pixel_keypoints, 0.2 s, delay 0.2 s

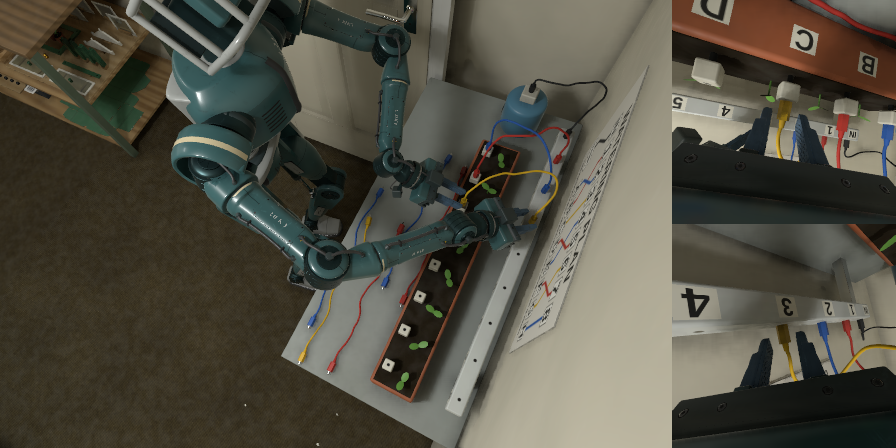R 447 -9 1084, 89 -9 46, -29 -87 40, 30. L 311 -66 1177, 88 39 26, 30 -90 31, 30. Base. Camera 2026, -13 -38 -92

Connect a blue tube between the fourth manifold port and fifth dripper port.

R620490479660502491650475493 L575419480615440486608466491 B500500500
